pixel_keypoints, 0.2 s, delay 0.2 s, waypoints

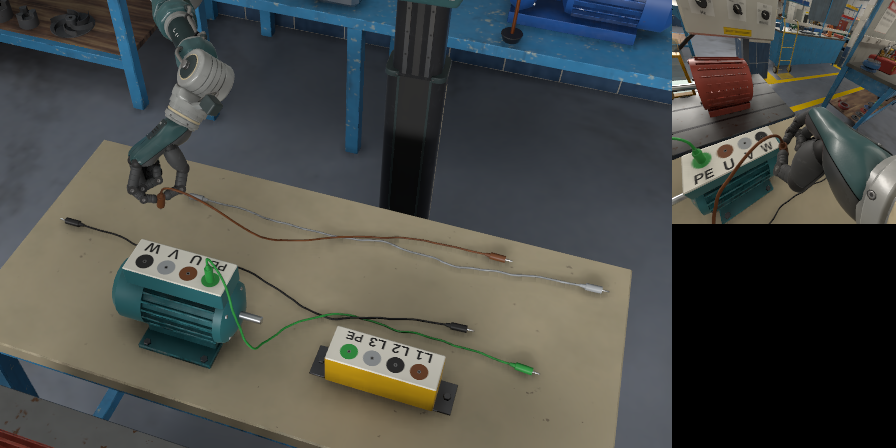R -292 -35 1275, 6 93 37, -92 19 -34, 3, tips 18 34 106, 19 58 108, 7 45 63, -10 43 56, -22 41 51. Base. Camera 1163, 0 -67 -75

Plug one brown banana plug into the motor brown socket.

R329414480347522460336525463t500508496i501491495m500500500r500500501l501500501 B499499500
